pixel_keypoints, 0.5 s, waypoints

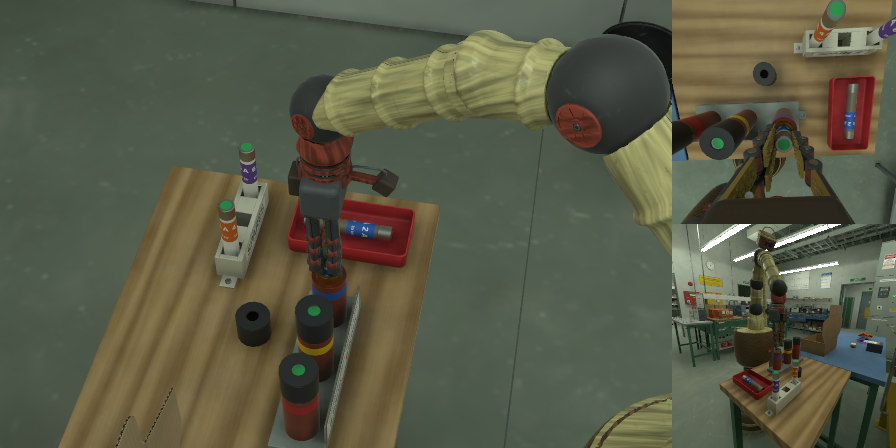R -11 40 1561, 1 64 77, 20 -75 63, 23. Base. Camera 1399, -1 -64 -77

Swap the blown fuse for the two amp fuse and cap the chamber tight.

R490465505487575501496524509 B500500500
